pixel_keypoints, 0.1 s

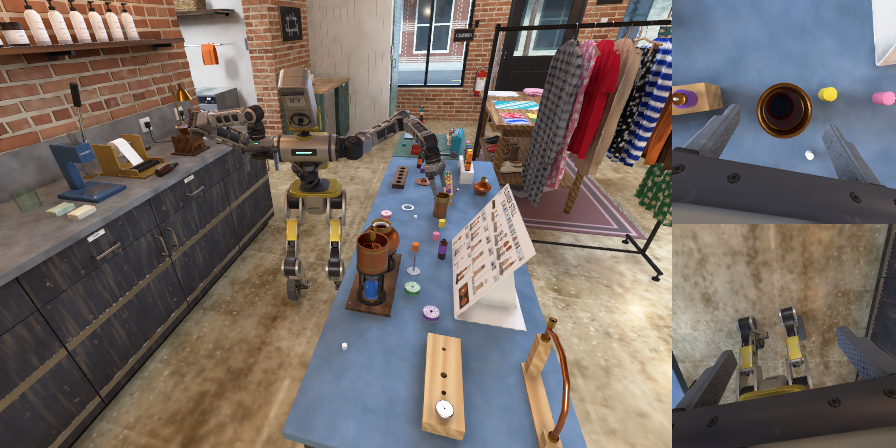R -298 -230 1319, 4 86 51, -99 -1 10, 110. L 454 -156 1422, 31 90 30, -59 43 -68, 91. Base. Camera 751, -4 -86 -51

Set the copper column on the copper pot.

R421370500 L597413504598459504608445504 B500500500
